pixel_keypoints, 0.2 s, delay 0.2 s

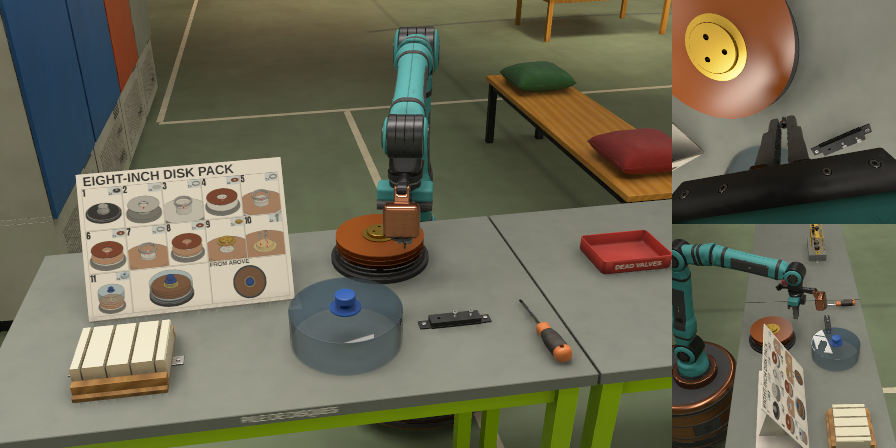R 144 27 1430, 4 88 47, 99 4 -16, 9. Base. Camera 814, -3 -88 -47

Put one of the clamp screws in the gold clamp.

R545403562541477560550478560 B500500500
